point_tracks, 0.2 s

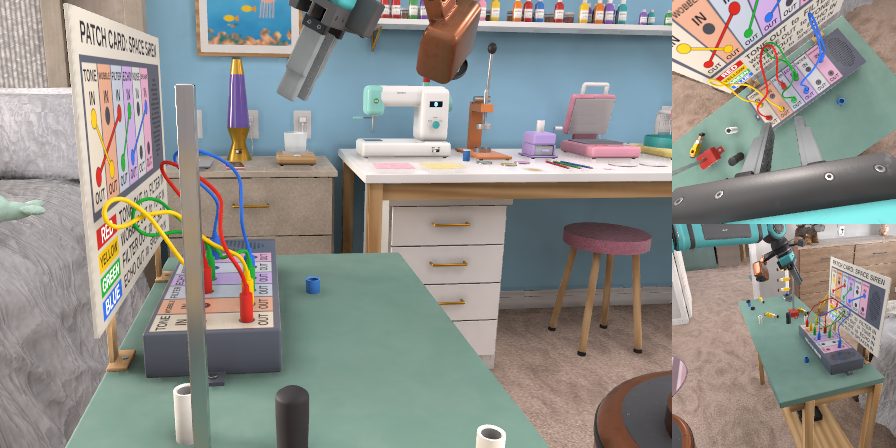R -42 -145 618, -44 83 34, 30 -22 93, 26. Camera 300, 1 -97 -24
0: (346.5, -24.6, 0.577)
1: (287.3, 85.9, 0.597)
2: (303.2, 85.7, 0.640)

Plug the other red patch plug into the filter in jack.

done
